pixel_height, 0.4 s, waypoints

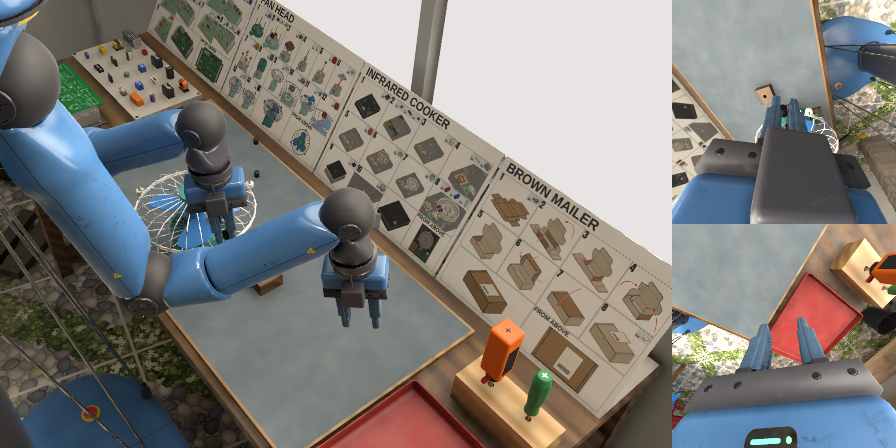R 68 885 704, 14 99 1, 98 -14 -14, 36. L -162 872 868, 9 100 -3, -99 9 -15, 12. Base. Camera 1131, 2 70 72, 100 -3 0

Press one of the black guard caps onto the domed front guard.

R360316246 L205235228502501504488 B500500500
